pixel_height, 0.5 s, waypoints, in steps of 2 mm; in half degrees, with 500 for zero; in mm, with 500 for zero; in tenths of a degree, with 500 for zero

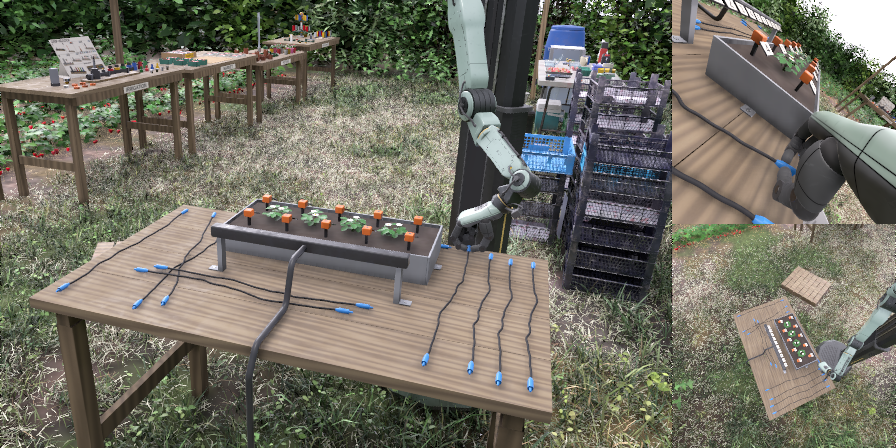R 418 732 1600, -4 100 1, -96 -4 29, 0, tips 21 42 128, 25 66 130, 8 53 76, -14 50 68. Base. Camera 1507, 1 38 93, 100 -3 0

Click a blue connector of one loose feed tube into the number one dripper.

R470242389501509499501t502508497i501492496m500500500r500501499 B500500500
